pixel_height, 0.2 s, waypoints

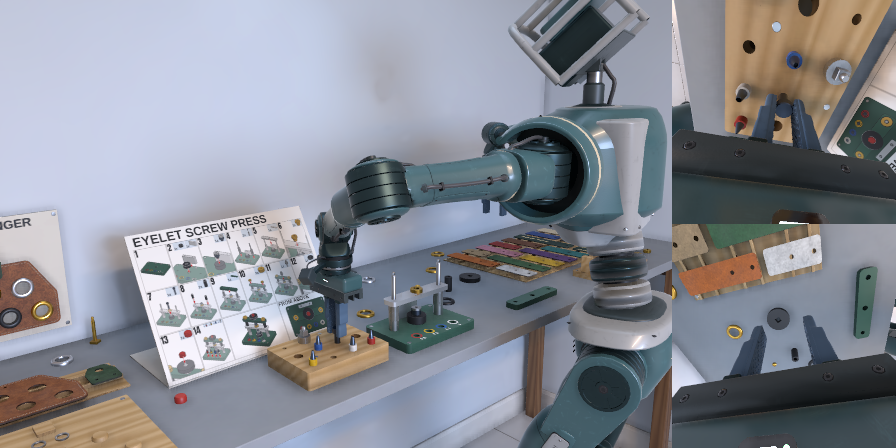R 427 345 1643, 2 100 0, 62 -1 -78, 45. L -12 473 1143, 0 100 1, -63 -1 78, 19. Base. Camera 540, -1 22 98, 100 3 0

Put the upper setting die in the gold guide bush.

L335320082500500500481 B500500500
